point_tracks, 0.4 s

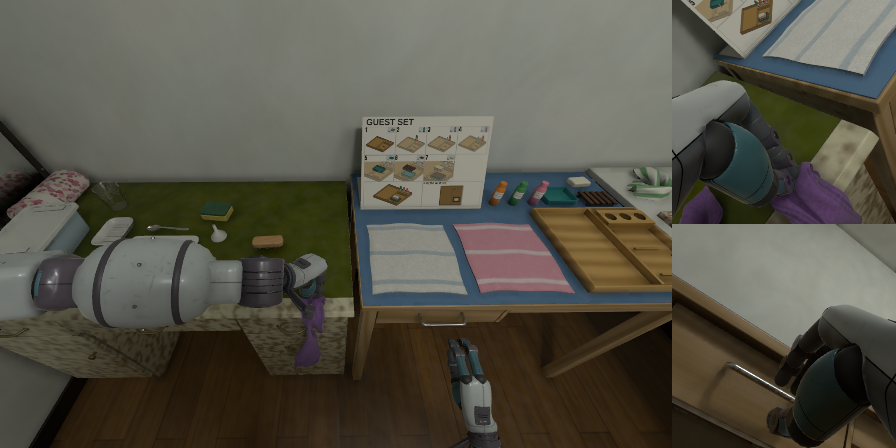R 311 336 703, -1 -53 85, 0 -85 -53, 26, tips 21 35 153, 30 81 154, 5 81 154. L -57 180 707, 3 67 74, -46 67 -58, 0, tips 19 -49 153, 30 -58 153, 6 -61 154. Base. Head 0 46. Camera 1395, 0 -70 -72
0: (473.2, 399.5, 0.602)
1: (450.7, 355.1, 0.716)
2: (454.8, 344.7, 0.691)
3: (0.021, 0.035, 0.153)
4: (0.030, 0.081, 0.154)
5: (0.005, 0.081, 0.154)
10: (308.8, 266.0, 0.617)
11: (311.6, 293.9, 0.701)
12: (315.4, 287.7, 0.712)
13: (0.019, -0.049, 0.153)
14: (0.030, -0.058, 0.153)
15: (0.006, -0.061, 0.154)
base: (0.000, 0.000, 0.000)
head: (-0.002, 0.800)

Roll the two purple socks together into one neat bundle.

0: (473.2, 399.5, 0.602)
1: (450.7, 355.0, 0.716)
2: (454.8, 344.6, 0.691)
3: (0.022, 0.035, 0.153)
4: (0.030, 0.082, 0.154)
5: (0.006, 0.082, 0.155)
10: (309.5, 257.1, 0.635)
11: (312.5, 284.3, 0.721)
12: (314.8, 277.8, 0.733)
13: (0.026, -0.082, 0.139)
14: (0.028, -0.038, 0.144)
15: (0.007, -0.051, 0.149)
